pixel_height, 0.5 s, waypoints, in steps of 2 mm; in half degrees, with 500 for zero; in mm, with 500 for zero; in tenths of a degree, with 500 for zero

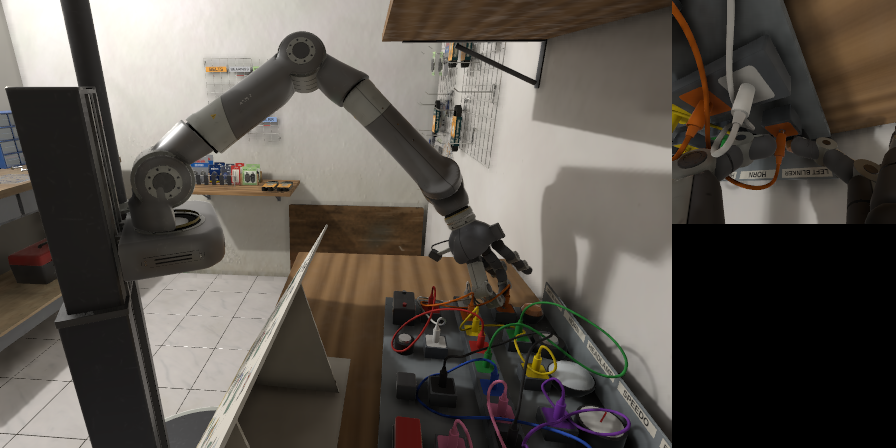R 348 417 697, 46 82 -34, 59 1 81, 15, tips 0 -21 158, 30 125 157, 0 18 160, -30 123 158. Base. Camera 1336, 0 34 94, 100 0 0

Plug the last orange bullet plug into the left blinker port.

R508293467500500500499t500500500i500499501m500500500r500501499 B500500500
